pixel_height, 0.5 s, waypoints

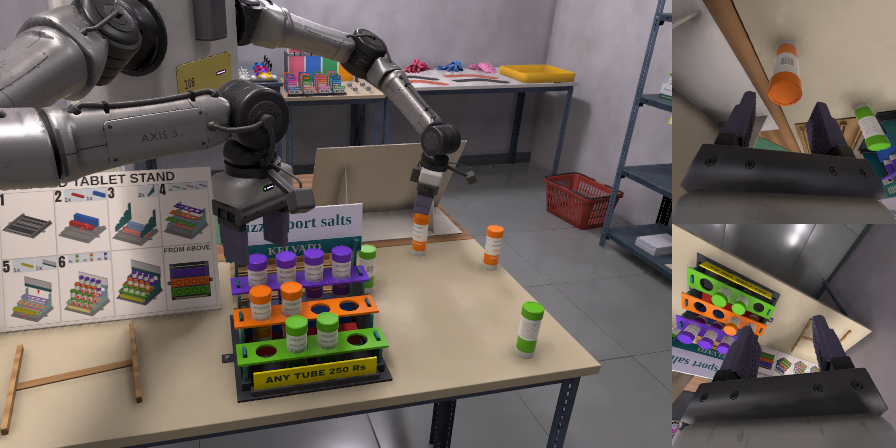R -100 334 651, 0 100 0, -63 0 -78, 60. L 233 550 1308, -16 99 4, -23 0 -97, 59. Base. Camera 695, 1 42 91, 100 -2 0

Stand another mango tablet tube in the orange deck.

R256242360 L420215109500499500493 B500500500
